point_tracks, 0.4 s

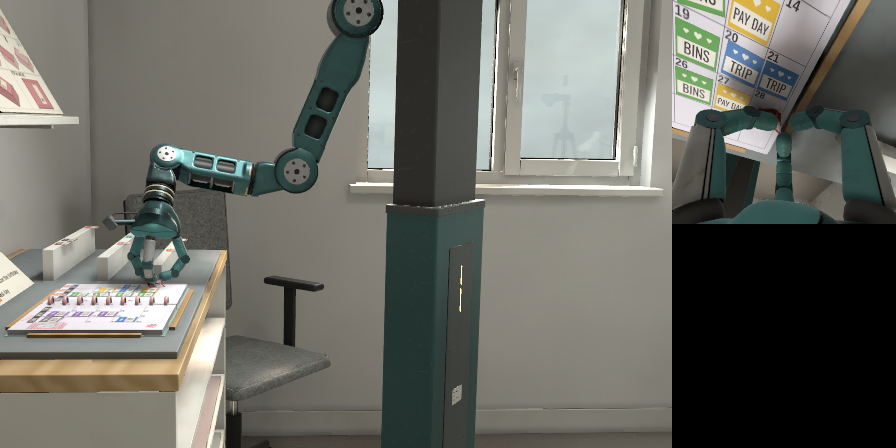R -360 115 1625, -5 99 12, 3 -12 99, 17, tips 0 -17 136, 14 8 137, -14 8 136. Base. Camera 1205, 2 -99 -12
0: (155.2, 220.8, 1.611)
1: (151.5, 282.5, 1.607)
2: (156.1, 279.0, 1.644)
3: (0.000, -0.017, 0.136)
4: (0.014, 0.008, 0.137)
5: (-0.014, 0.008, 0.136)
base: (0.000, 0.000, 0.000)

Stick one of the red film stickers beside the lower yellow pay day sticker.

0: (152.2, 221.7, 1.606)
1: (152.1, 283.5, 1.607)
2: (155.8, 279.5, 1.641)
4: (0.015, 0.008, 0.136)
5: (-0.012, 0.007, 0.136)
